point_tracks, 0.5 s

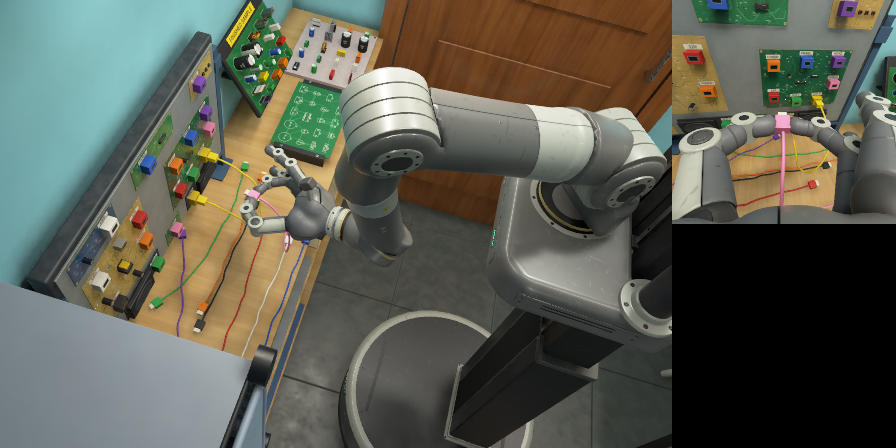R -164 -58 1083, -90 -30 31, 43 -72 55, 11, tips 0 -20 157, 30 96 176, 0 15 159, -30 96 176. Base. Camera 1946, 11 -55 -83
0: (305.2, 211.3, 1.046)
1: (246.7, 198.9, 1.075)
2: (254.8, 187.9, 1.092)
3: (0.000, -0.020, 0.157)
4: (0.030, 0.096, 0.176)
5: (0.000, 0.015, 0.159)
6: (-0.030, 0.096, 0.176)
base: (0.000, 0.000, 0.000)

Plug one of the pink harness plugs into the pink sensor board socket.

0: (318.9, 236.5, 1.101)
1: (264.0, 224.3, 1.134)
2: (268.6, 217.3, 1.146)
3: (0.000, 0.000, 0.145)
4: (0.030, 0.095, 0.176)
5: (0.000, -0.017, 0.136)
